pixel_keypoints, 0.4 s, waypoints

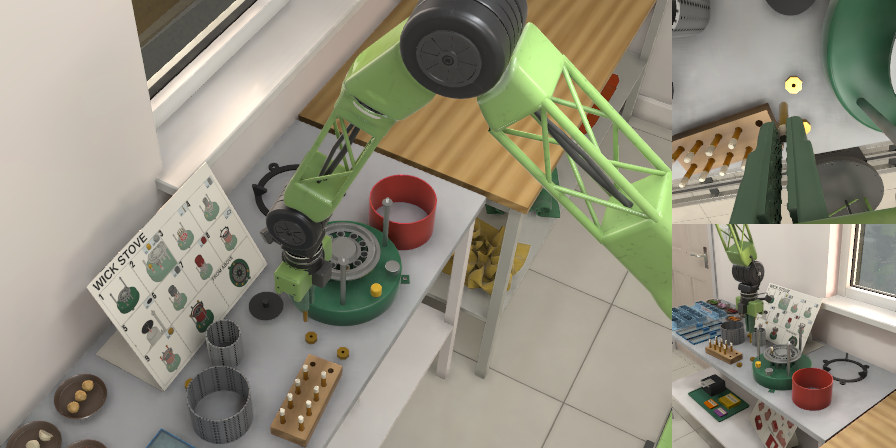R -53 141 1644, 0 66 75, 48 -66 58, 7. Base. Camera 1445, 0 -66 -75

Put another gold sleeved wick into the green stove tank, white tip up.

R494466534491540533496528531 B500500500
